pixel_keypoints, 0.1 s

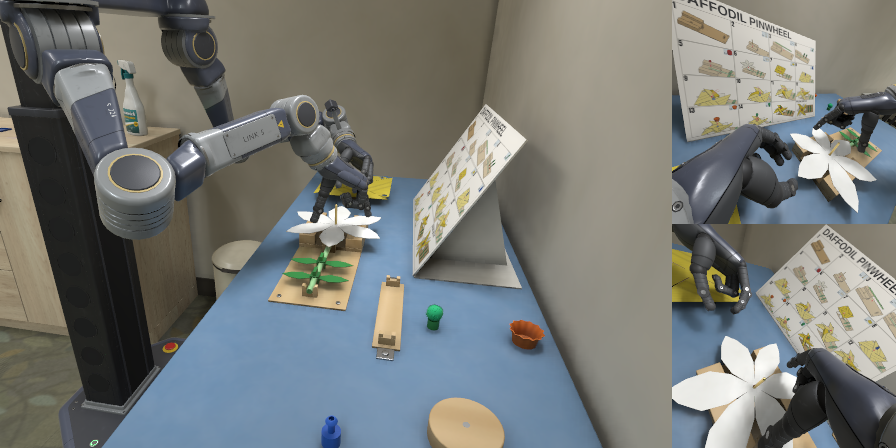R 13 -19 888, -7 89 45, 93 -10 35, 72, tips 15 -13 123, 15 106 123, 6 44 74, -10 40 66, -22 39 59. L 28 -97 1054, -35 84 -42, -91 -19 37, 26, tips 15 -26 125, 24 -68 125, 6 -67 125, -10 -40 66, -21 -39 60. Base. Camera 1182, 3 -92 -39

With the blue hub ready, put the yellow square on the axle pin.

R511383464488472469523468463t500512502i500481502m500500500r500500500l500500500 L526384500503437499518442502t500500500r500500500l500500500
